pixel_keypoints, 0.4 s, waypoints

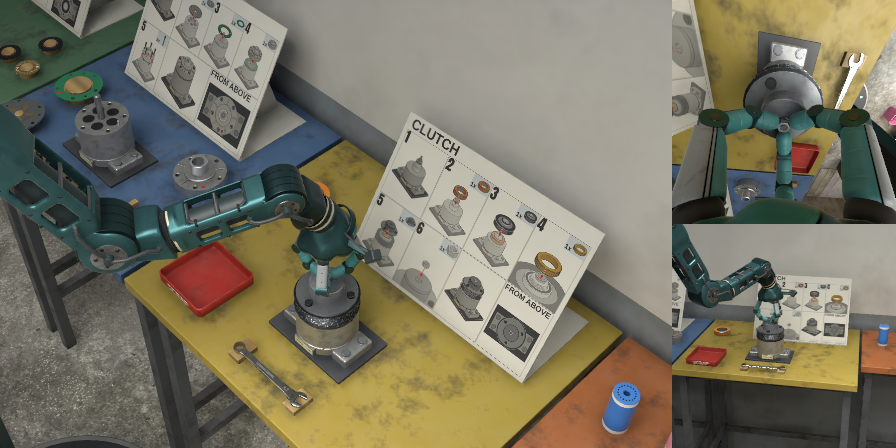R -15 94 1581, -1 70 72, -92 27 -27, 15, tips 0 -15 137, 14 8 136, -14 8 136. Camera 2177, 0 -69 -72

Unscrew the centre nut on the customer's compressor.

R491508500496575501484589498t500503500i496498499m503498499
